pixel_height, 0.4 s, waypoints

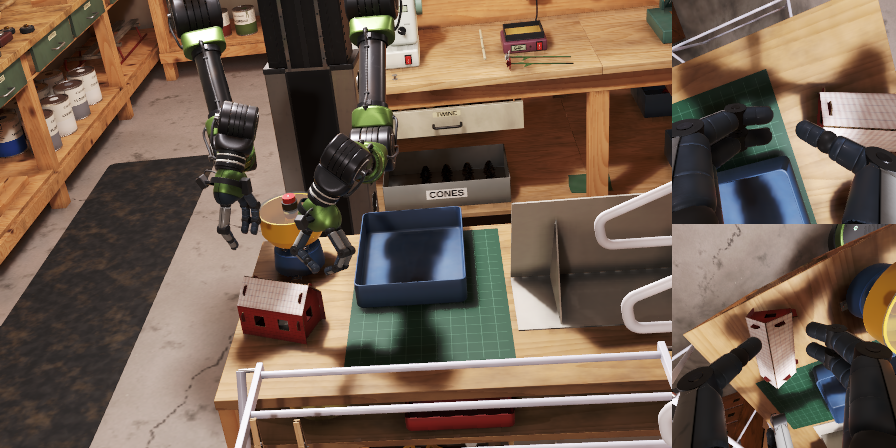R -315 880 1611, 1 100 0, 43 0 90, 44, tips 0 -32 145, 12 30 147, -12 30 146. L -147 922 1489, -4 93 -36, -87 14 47, 20, tips 0 19 129, 12 -18 130, -12 -18 131. Base. Camera 1078, -6 48 88, 99 13 0

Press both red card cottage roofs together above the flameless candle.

done
